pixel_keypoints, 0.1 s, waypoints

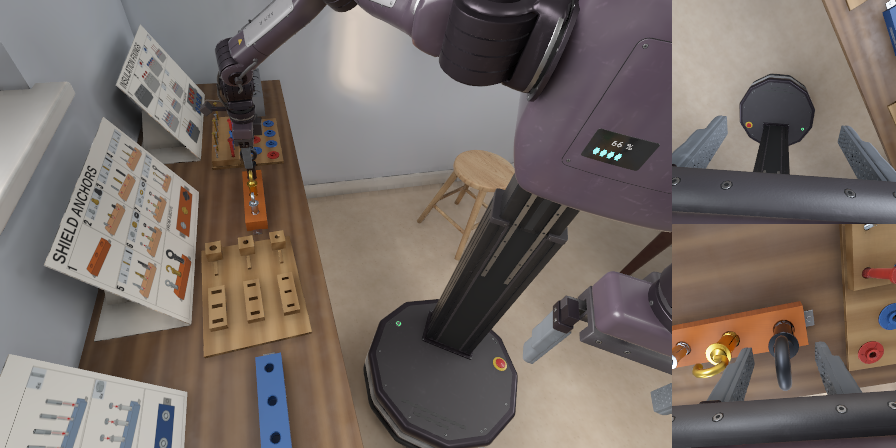R -243 -190 985, -5 66 75, -11 -75 66, 60. L 258 148 348, -5 66 75, -92 -32 23, 110. Base. Camera 730, 5 -66 -75

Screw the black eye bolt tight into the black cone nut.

R407341501413401521413395481 L853638501690683501832764501 B500500500
